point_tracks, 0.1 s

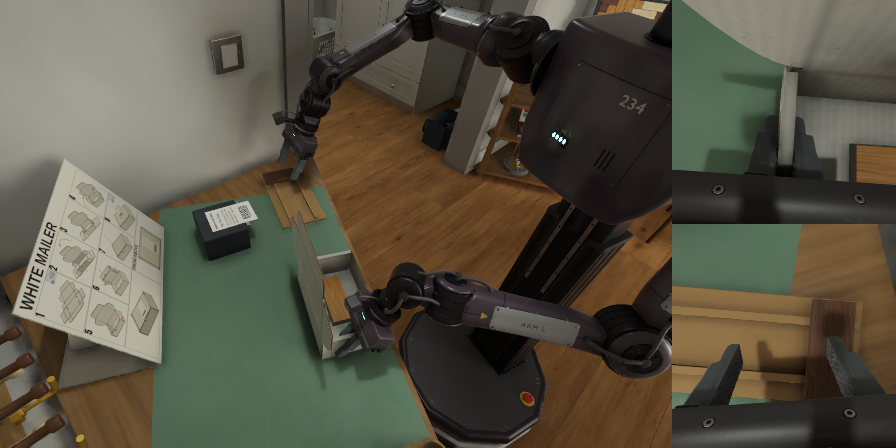R -140 -164 1099, -41 75 52, -52 -66 55, 72. L 10 254 774, -57 69 45, -30 -68 66, 9. Base. Camera 1529, 6 -71 -70
0: (302.1, 130.5, 1.037)
1: (294.5, 176.0, 1.074)
2: (280.1, 157.8, 1.124)
10: (375.9, 312.4, 0.721)
11: (337.5, 340.0, 0.784)
12: (341.9, 352.8, 0.765)
base: (0.000, 0.000, 0.000)

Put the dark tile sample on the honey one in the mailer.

0: (297.5, 125.3, 1.074)
1: (288.4, 169.1, 1.109)
2: (278.7, 152.0, 1.167)
10: (376.1, 312.4, 0.722)
11: (337.4, 340.4, 0.784)
12: (341.5, 352.3, 0.766)
